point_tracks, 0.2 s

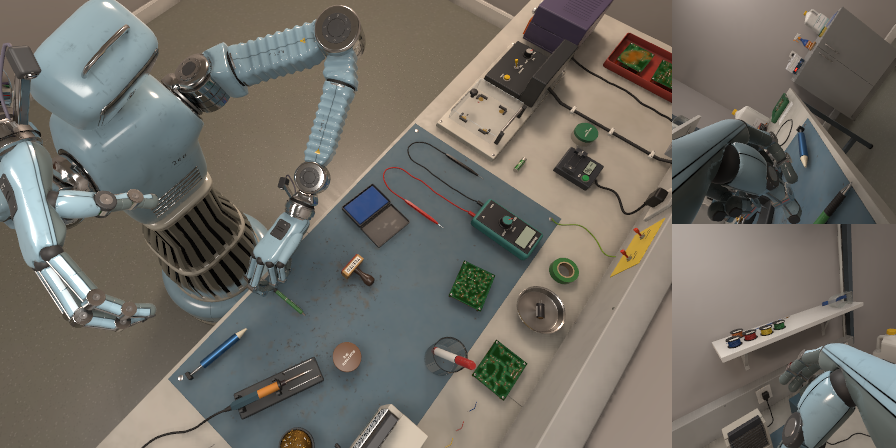R -220 34 468, 74 17 65, 12 92 -37, 108, tips 16 23 126, 25 155 127, 7 155 127, -11 156 122, -28 156 103. L -140 121 928, 13 69 71, 64 -61 47, 24, tips 17 -68 126, 26 -109 127, 6 -109 127, -9 -63 72, -20 -61 63. Camera 968, 0 -42 -91
0: (8.4, 237.4, 0.390)
1: (144.3, 201.8, 0.492)
2: (137.8, 309.2, 0.445)
3: (0.016, 0.023, 0.126)
4: (0.025, 0.155, 0.127)
5: (0.007, 0.155, 0.127)
6: (-0.011, 0.156, 0.122)
7: (-0.028, 0.156, 0.103)
10: (258.9, 241.8, 0.843)
11: (279.7, 270.4, 0.938)
12: (265.7, 283.6, 0.918)
13: (0.017, -0.068, 0.126)
14: (0.026, -0.109, 0.127)
15: (0.006, -0.109, 0.127)
16: (-0.009, -0.063, 0.072)
17: (-0.020, -0.061, 0.063)

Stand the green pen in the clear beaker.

0: (8.0, 238.1, 0.390)
1: (144.0, 202.3, 0.492)
2: (137.5, 309.9, 0.445)
10: (264.5, 257.5, 0.840)
11: (282.4, 278.3, 0.946)
12: (268.8, 292.1, 0.928)
13: (0.016, -0.069, 0.126)
14: (0.025, -0.109, 0.127)
16: (-0.010, -0.063, 0.072)
